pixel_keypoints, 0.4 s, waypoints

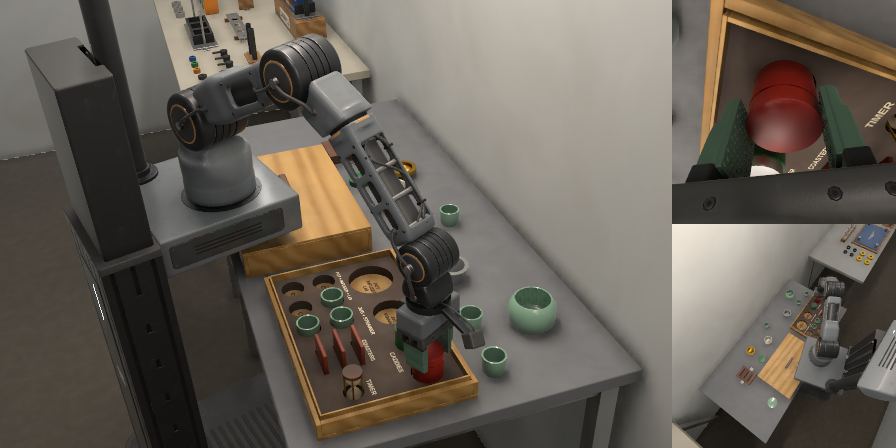R 150 206 1223, 7 84 54, -69 44 -58, 51. Base. Camera 1725, -7 -83 -55

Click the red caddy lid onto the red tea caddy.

R590601500607668503574710497 B500500500
